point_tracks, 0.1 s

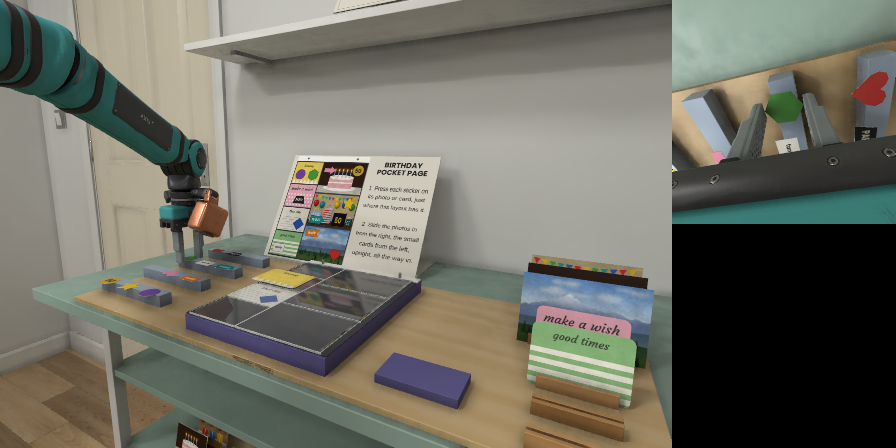R -342 73 938, 0 98 19, 52 -16 84, 41. Camera 288, 0 -98 -19
0: (185.2, 203.4, 0.916)
1: (177.7, 257.2, 0.912)
2: (199.0, 251.5, 0.963)

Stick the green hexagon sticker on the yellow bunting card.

0: (184.8, 202.0, 0.915)
1: (177.9, 255.7, 0.913)
2: (198.2, 250.3, 0.961)
